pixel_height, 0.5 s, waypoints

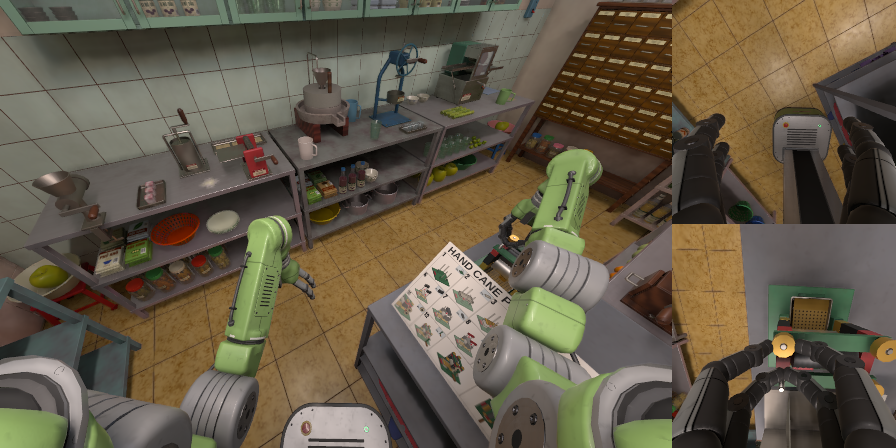R 544 539 445, 0 100 0, 53 0 -85, 19, tips 19 -17 146, 18 18 146, -18 4 146, -18 -6 146. L -145 624 322, 0 100 0, 100 0 -1, 126, tips 18 74 147, 18 -74 147, -18 -74 147, -18 74 147. Base. Camera 712, 0 72 69, 100 0 0

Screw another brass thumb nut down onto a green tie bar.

R512241173500461500513t500492500i500507500m500509501r500491500 L287289088
